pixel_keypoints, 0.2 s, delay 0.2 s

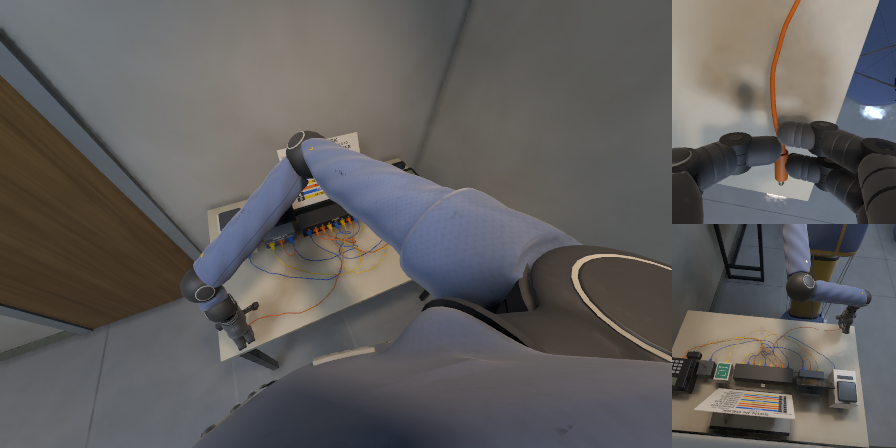R -336 390 824, -6 62 78, 53 69 -50, 0, tips 0 -14 158, 15 4 160, -15 12 161. Base. Camera 938, 0 -61 -79

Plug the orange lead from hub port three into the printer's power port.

R397638488406648491407655491t500508495i500495497m500492496 B500500500
